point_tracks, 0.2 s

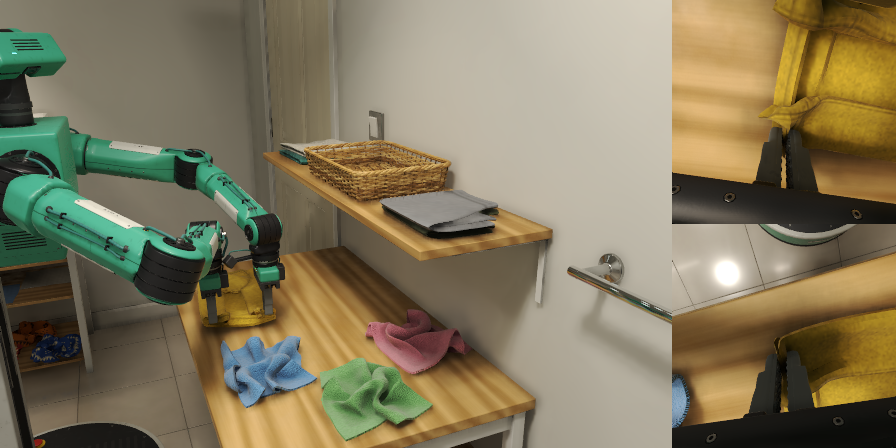R -302 227 1425, 3 96 29, -28 -27 92, 7. L -171 213 1464, 2 96 29, -29 -27 92, 5. Base. Camera 679, -2 -95 -30
0: (207.1, 270.1, 1.390)
1: (212.1, 318.1, 1.412)
2: (211.2, 313.5, 1.437)
10: (264.5, 262.8, 1.430)
11: (266.1, 305.5, 1.476)
12: (267.9, 309.5, 1.452)
base: (0.000, 0.000, 0.000)

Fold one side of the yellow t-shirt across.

0: (206.3, 261.4, 1.395)
1: (211.3, 309.6, 1.416)
2: (210.4, 305.3, 1.441)
10: (263.2, 254.5, 1.435)
11: (264.8, 297.6, 1.480)
12: (266.7, 301.5, 1.455)
